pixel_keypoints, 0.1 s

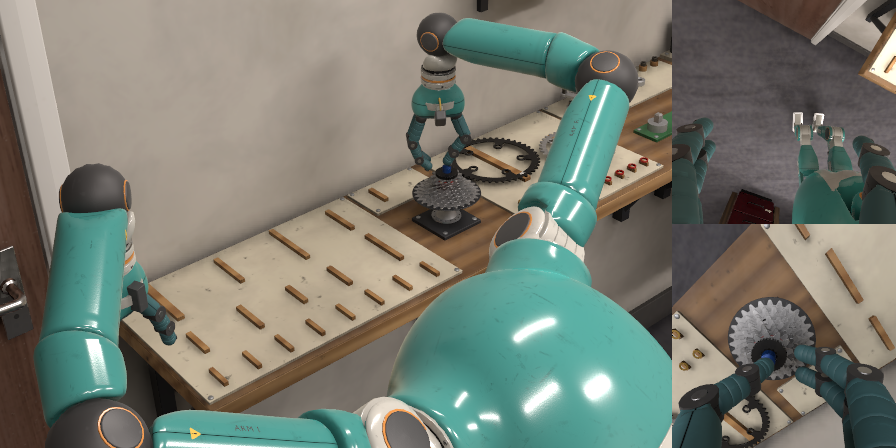R 179 -116 1924, 4 84 54, -100 5 0, 19, tips 0 -18 144, 12 18 147, -12 18 147. L -241 170 1265, 5 84 54, 50 -48 72, 126, tips 0 75 145, 12 -74 147, -12 -74 147. Base. Camera 1913, -5 -84 -53

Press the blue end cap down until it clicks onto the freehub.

R599317504611407503586409503t500499501i500500500m500500500 L278590501332663501252771501 B500500500
